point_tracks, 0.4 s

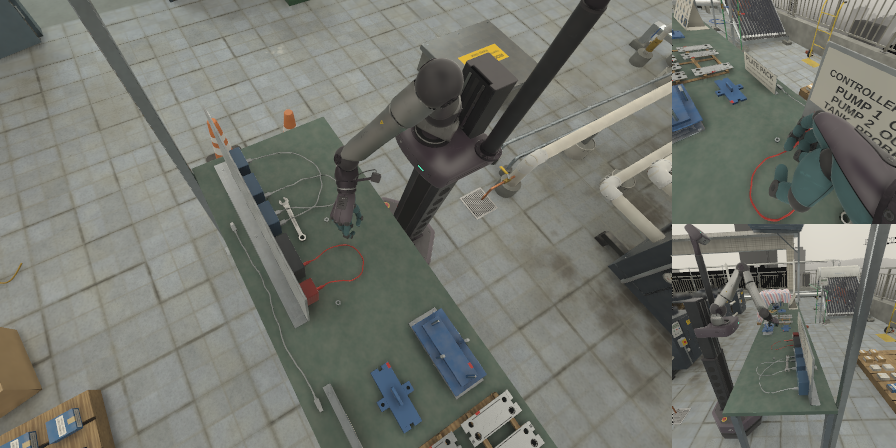R 65 21 1083, 36 61 71, -47 77 -43, 10, tips 18 29 106, 18 65 108, 6 44 74, -10 40 66, -21 39 59. Base. Camera 1227, 5 -43 -90
0: (342.4, 205.7, 0.998)
1: (357.2, 226.0, 1.090)
2: (353.1, 233.3, 1.077)
3: (0.018, 0.029, 0.106)
4: (0.018, 0.065, 0.108)
5: (0.006, 0.044, 0.074)
6: (-0.010, 0.040, 0.066)
7: (-0.021, 0.039, 0.059)
base: (0.000, 0.000, 0.000)

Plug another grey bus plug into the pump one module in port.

0: (342.2, 204.7, 0.999)
1: (356.9, 225.2, 1.090)
2: (352.8, 232.4, 1.077)
4: (0.018, 0.064, 0.107)
base: (0.003, 0.012, 0.000)
